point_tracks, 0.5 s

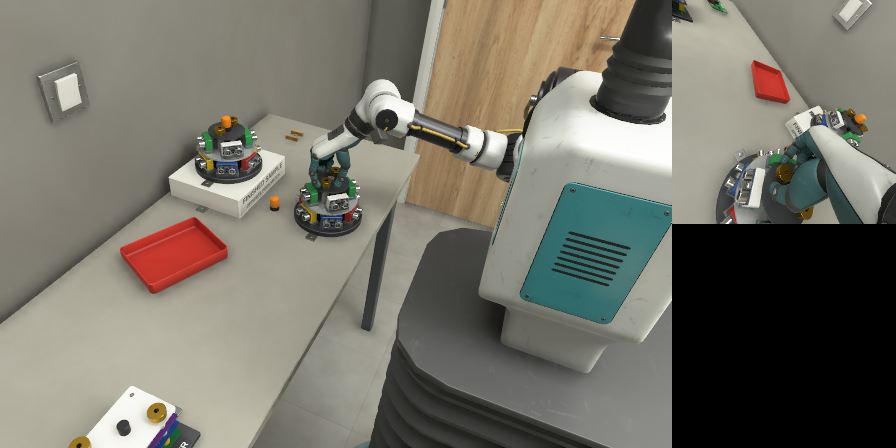R -20 -94 1103, -7 77 63, -99 0 -11, 15, tips 15 25 124, 15 68 125, 6 42 71, -10 40 62, -22 39 56. Base. Camera 737, 7 -78 -63
0: (329.3, 134.7, 1.027)
1: (334.0, 181.6, 1.105)
2: (318.5, 181.5, 1.101)
3: (0.015, 0.025, 0.124)
4: (0.015, 0.068, 0.125)
5: (0.006, 0.042, 0.071)
6: (-0.010, 0.040, 0.062)
7: (-0.022, 0.039, 0.056)
base: (0.000, 0.000, 0.000)

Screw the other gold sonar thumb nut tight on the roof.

0: (330.8, 133.5, 1.029)
1: (332.4, 177.7, 1.115)
2: (321.4, 183.5, 1.093)
3: (0.015, 0.024, 0.124)
5: (0.006, 0.044, 0.074)
6: (-0.010, 0.040, 0.066)
7: (-0.022, 0.039, 0.059)
